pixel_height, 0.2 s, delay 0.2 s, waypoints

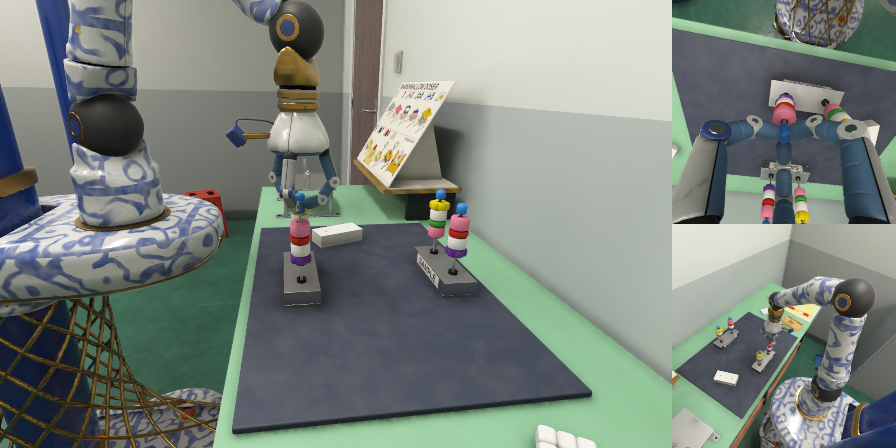R -54 181 558, 0 100 0, 22 0 98, 12, tips 0 -14 132, 13 7 132, -12 7 132. Base. Camera 353, 1 35 94, 100 -2 0

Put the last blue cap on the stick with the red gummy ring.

R299214162500499500488t500504497i494496496m506496496 B500500500
